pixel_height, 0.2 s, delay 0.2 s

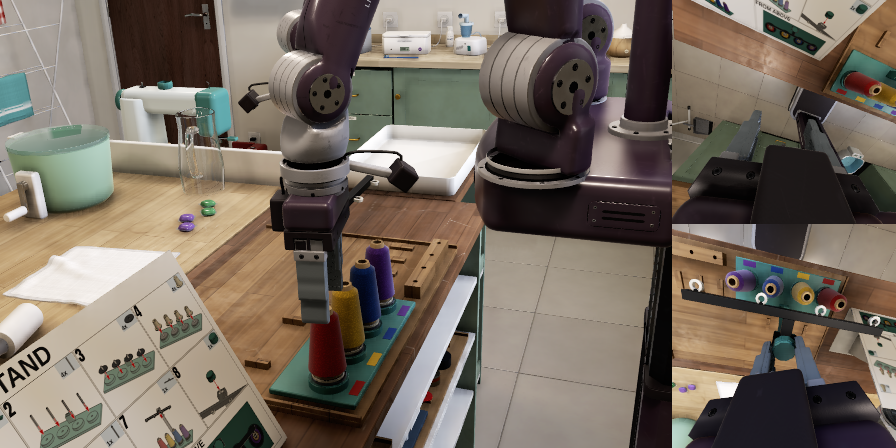R -50 367 1055, 1 100 1, 1 1 -100, 31. L -31 369 707, 0 100 1, 19 -1 98, 62. Base. Camera 650, -2 38 93, 100 4 0

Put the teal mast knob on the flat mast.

R314188279500500500490 L322294281 B500500500
